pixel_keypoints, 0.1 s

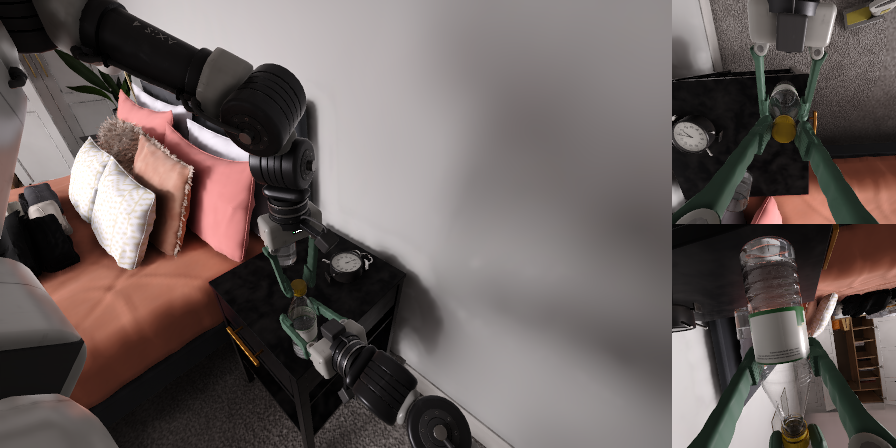R -78 198 602, -61 -17 78, -77 37 -52, 55. L -74 115 539, 1 82 57, -83 32 -45, 30. Camera 626, 0 -82 -57

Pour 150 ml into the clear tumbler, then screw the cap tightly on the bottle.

R497674501483614514442655482 L457514501443599490480574514
